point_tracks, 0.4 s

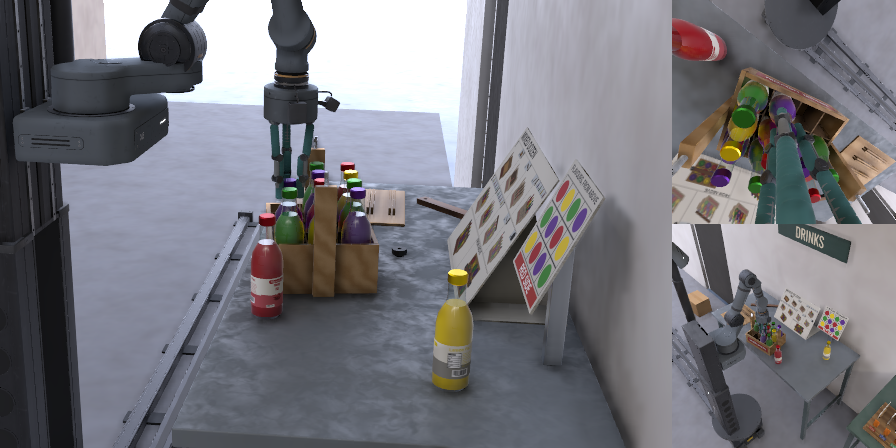R -90 -66 1765, -4 95 32, -96 -13 26, 29. Base. Camera 660, 3 -95 -31
0: (289.2, 126.9, 1.726)
1: (299.9, 190.0, 1.759)
2: (275.7, 187.0, 1.771)
base: (0.000, 0.000, 0.000)

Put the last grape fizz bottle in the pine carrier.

0: (288.9, 126.3, 1.726)
1: (305.0, 190.1, 1.756)
2: (270.3, 185.9, 1.774)
